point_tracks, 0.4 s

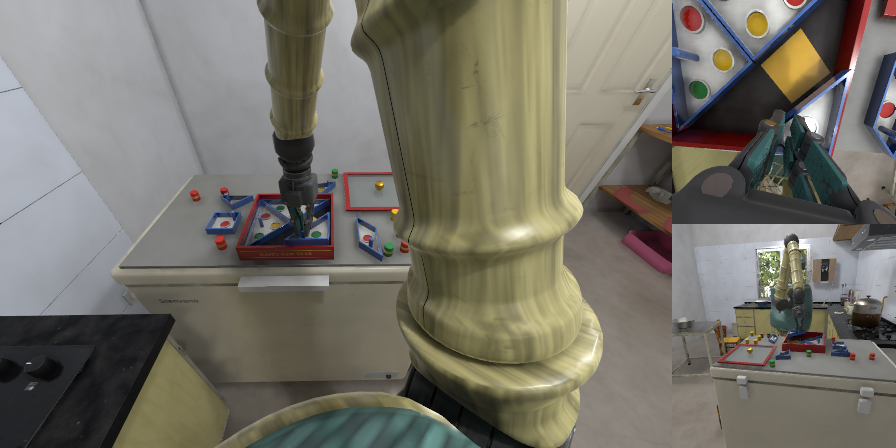R -87 3 681, 1 76 64, 98 11 -14, 11. Base. Head -43 40. Camera 1386, 0 -77 -64
0: (298.0, 185.7, 0.603)
1: (297.0, 223.6, 0.683)
2: (308.2, 224.9, 0.679)
base: (0.000, 0.000, 0.000)
head: (-0.742, 0.696)

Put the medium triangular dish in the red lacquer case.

0: (300.4, 194.2, 0.615)
1: (301.1, 230.7, 0.694)
2: (308.3, 231.5, 0.691)
